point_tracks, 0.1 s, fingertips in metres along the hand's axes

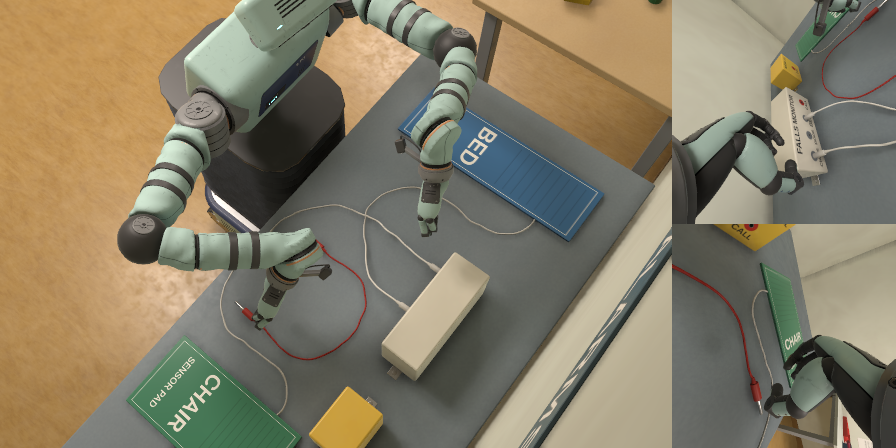R -152 178 1462, -32 22 92, -38 86 -34, 14, tips 14 21 91, 14 58 91, 6 37 63. L 193 -6 1402, 25 42 87, 23 -90 37, 14, tips 14 -21 90, 14 -59 91, 5 -36 62. Base. Camera 2280, -6 -39 -92
0: (276.2, 301.2, 1.352)
1: (265.6, 300.8, 1.468)
2: (258.8, 315.3, 1.457)
3 thumb: (0.014, 0.021, 0.091)
4 index: (0.014, 0.058, 0.091)
5 middle: (0.006, 0.037, 0.063)
10: (422.9, 192.6, 1.297)
11: (432.9, 212.6, 1.408)
12: (429.9, 227.9, 1.395)
13 thumb: (0.014, -0.021, 0.090)
14 index: (0.014, -0.059, 0.091)
15 middle: (0.005, -0.036, 0.062)
base: (0.000, 0.000, 0.000)

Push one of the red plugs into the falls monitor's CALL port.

0: (267.4, 305.9, 1.351)
1: (259.7, 302.5, 1.469)
2: (250.9, 316.0, 1.458)
3 thumb: (0.014, 0.021, 0.090)
10: (422.8, 192.5, 1.297)
11: (432.9, 212.4, 1.408)
12: (429.8, 227.8, 1.395)
15 middle: (0.006, -0.036, 0.062)
